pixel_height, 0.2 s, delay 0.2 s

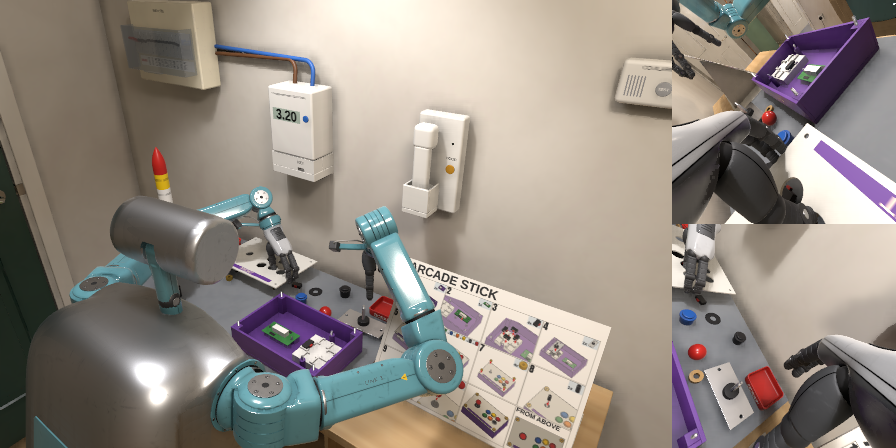R 80 640 940, 0 100 -1, 19 1 98, 96, tips 15 -12 123, 21 106 124, 4 106 125. L -166 774 1179, 2 100 -3, -65 3 76, 65, tips 15 -7 124, 20 -88 125, 4 -86 126. Base. Camera 842, 0 46 89, 100 1 0

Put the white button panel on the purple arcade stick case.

R372279202t500500500i500500500 L268276081500499500485t501471496i500521499m500510499 B500500500
